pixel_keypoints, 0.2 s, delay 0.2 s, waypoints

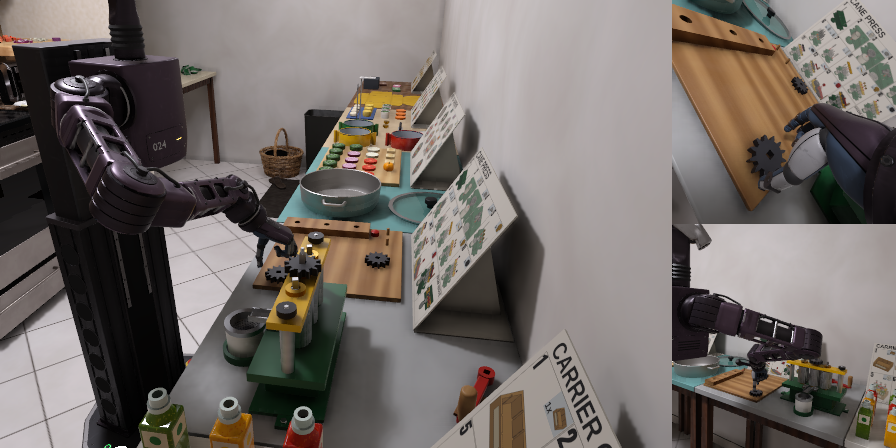R -130 83 1059, -2 90 43, 96 -10 26, 48, tips 13 -2 104, 13 80 106, 6 37 63, -9 34 55, -18 33 50. Base. Camera 1408, 2 -90 -43

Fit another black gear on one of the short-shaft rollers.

R440483500426558499459553501t500500500m500500501r500500500l500500499 B500500500
